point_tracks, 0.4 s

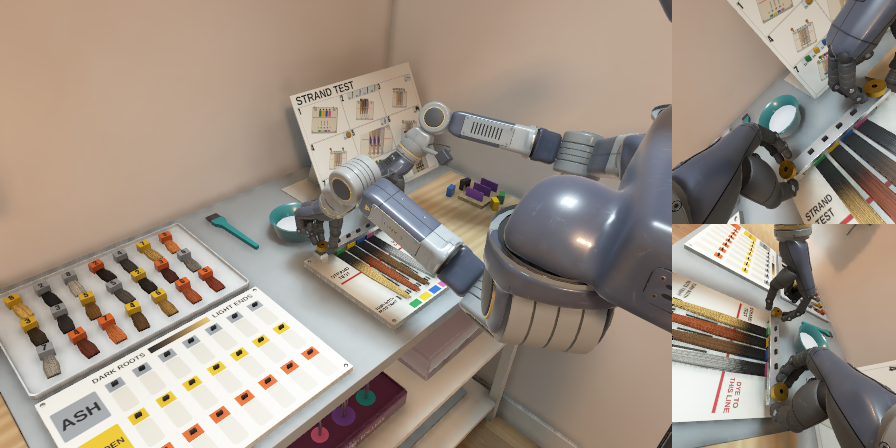R 104 -26 1181, -2 83 56, -95 16 -27, 29, tips 14 25 125, 24 69 126, 6 68 125, -10 40 62, -21 39 56. L -25 39 1073, -3 83 56, 56 48 -68, 28, tips 15 -25 124, 24 -68 125, 7 -68 125, -10 -40 63, -22 -40 56. Base. Camera 692, 3 -83 -56
0: (384.9, 164.2, 1.113)
1: (390.9, 209.9, 1.188)
2: (370.9, 213.3, 1.174)
3: (0.014, 0.025, 0.125)
4: (0.024, 0.069, 0.126)
5: (0.006, 0.068, 0.125)
6: (-0.010, 0.040, 0.062)
7: (-0.021, 0.039, 0.056)
10: (323.7, 191.6, 1.006)
11: (329.2, 248.2, 1.056)
12: (316.4, 236.4, 1.089)
13: (0.015, -0.025, 0.124)
14: (0.024, -0.068, 0.125)
15: (0.007, -0.068, 0.125)
16: (-0.010, -0.040, 0.063)
17: (-0.022, -0.040, 0.056)
base: (0.000, 0.000, 0.000)

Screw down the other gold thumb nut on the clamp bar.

0: (384.7, 164.6, 1.113)
1: (385.0, 206.9, 1.198)
2: (375.9, 217.2, 1.162)
3: (0.015, 0.025, 0.125)
6: (-0.010, 0.040, 0.065)
7: (-0.021, 0.039, 0.059)
10: (323.7, 191.1, 1.006)
11: (333.7, 243.7, 1.069)
12: (311.0, 239.8, 1.078)
16: (-0.010, -0.040, 0.066)
17: (-0.022, -0.040, 0.057)
